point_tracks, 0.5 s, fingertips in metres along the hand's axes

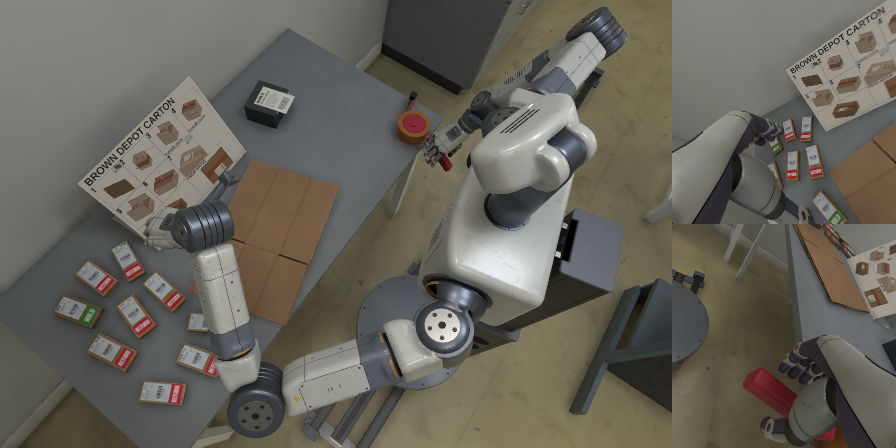R 345 -214 1404, -5 35 93, -87 44 -21, 56, tips 15 11 125, 21 82 126, 4 82 125, -12 83 122, -27 85 109. L -299 28 862, -3 40 92, 92 38 -13, 96, tips 15 12 123, 21 -106 124, 4 -106 125, -13 -107 122, -28 -104 102. Base. Camera 1227, 3 -40 -92
0: (451.6, 137.7, 1.292)
1: (449.9, 152.8, 1.413)
2: (430.8, 162.3, 1.396)
3 thumb: (0.015, 0.011, 0.125)
4 index: (0.021, 0.082, 0.126)
5 middle: (0.004, 0.082, 0.125)
6 ring: (-0.012, 0.083, 0.122)
7 little: (-0.027, 0.085, 0.109)
10: (166.5, 212.0, 0.752)
11: (211.6, 248.2, 0.854)
12: (161.4, 226.1, 0.870)
13 thumb: (0.015, 0.012, 0.123)
14 index: (0.021, -0.106, 0.124)
15 middle: (0.004, -0.106, 0.125)
16 ring: (-0.013, -0.107, 0.122)
17 little: (-0.028, -0.104, 0.102)
base: (0.000, 0.000, 0.000)

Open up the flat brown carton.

0: (451.9, 119.0, 1.212)
1: (450.1, 136.7, 1.332)
2: (429.8, 146.5, 1.316)
7 little: (-0.027, 0.084, 0.109)
10: (166.5, 212.1, 0.752)
11: (211.6, 248.3, 0.854)
12: (161.4, 226.2, 0.870)
